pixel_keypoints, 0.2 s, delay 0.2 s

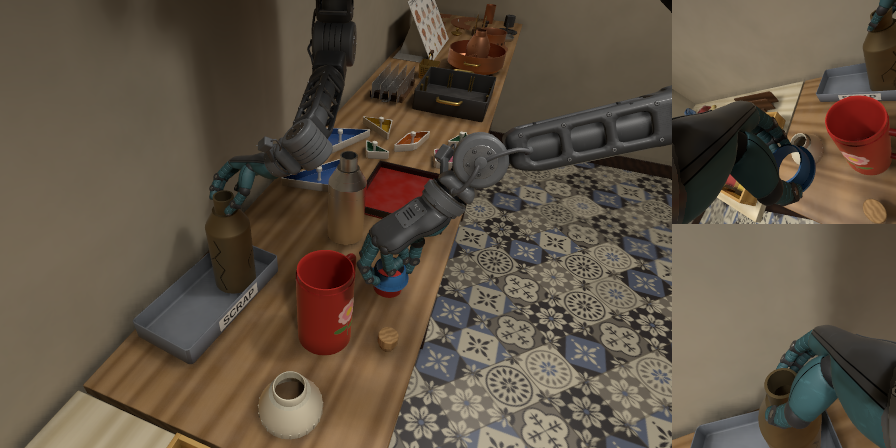R -230 -45 950, -55 82 17, -58 -52 63, 43, tips 16 17 124, 24 74 125, 7 76 124, -10 42 56. L 85 74 736, -3 78 62, 95 -17 26, 44, tips 15 -16 124, 24 -75 126, 6 -74 125, -10 -43 56. Base. Camera 802, 3 -78 -63

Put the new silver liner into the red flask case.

R428369496407459487387428505t499487500i500515501m499514501r500499508 L561478500567563497538573502t500484497i499508498m500507498r500500500 B500500500
